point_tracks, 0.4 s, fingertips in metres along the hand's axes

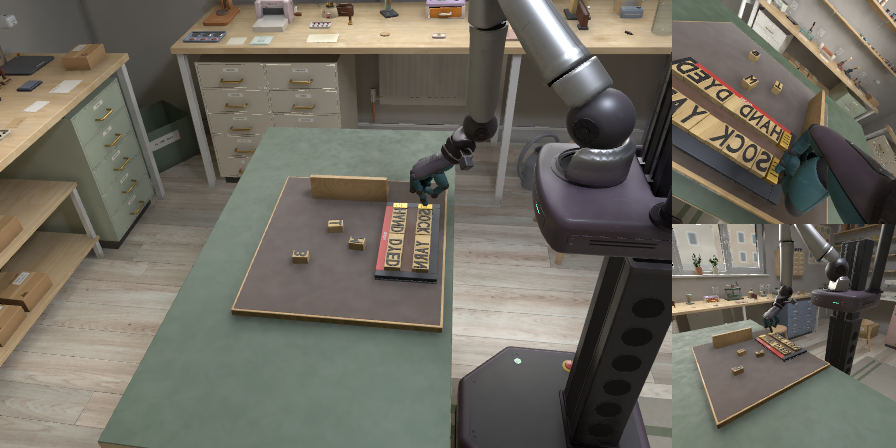R 223 -57 1411, 6 78 62, -98 -6 18, 0, tips 21 44 80, 17 47 124, 6 44 74, -10 40 66, -22 39 60. Base. Camera 901, -7 -78 -62
0: (426.3, 158.9, 1.337)
1: (428.6, 200.3, 1.409)
2: (420.5, 199.9, 1.413)
3 thumb: (0.021, 0.044, 0.080)
4 index: (0.017, 0.047, 0.124)
5 middle: (0.006, 0.044, 0.074)
6 ring: (-0.010, 0.040, 0.066)
7 little: (-0.022, 0.039, 0.060)
base: (0.000, 0.000, 0.000)

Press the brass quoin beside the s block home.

0: (426.4, 164.8, 1.348)
1: (428.8, 205.5, 1.420)
2: (420.8, 205.1, 1.424)
4 index: (0.017, 0.049, 0.125)
5 middle: (0.007, 0.044, 0.074)
6 ring: (-0.010, 0.040, 0.067)
